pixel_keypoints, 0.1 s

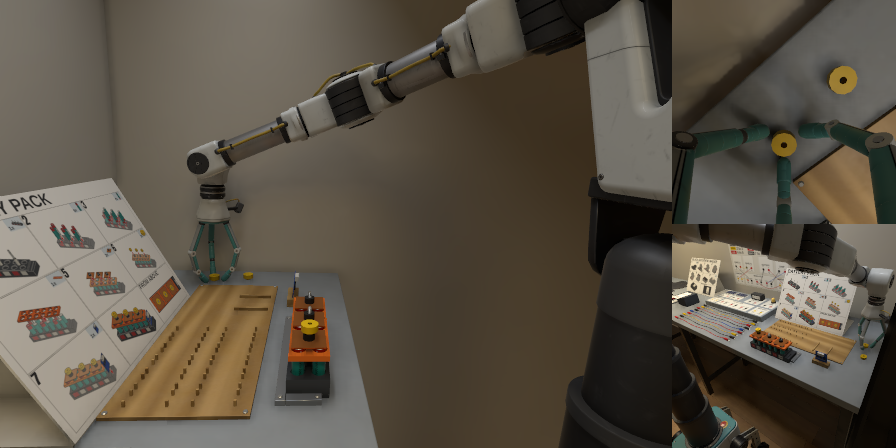R -312 134 940, -5 98 21, 41 21 -89, 35, tips 0 -24 200, 21 12 199, -20 12 199. Base. Camera 351, 5 -98 -21

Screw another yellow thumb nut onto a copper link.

R378508500377572496380581505t500506500i496498500m504498500 B500500500
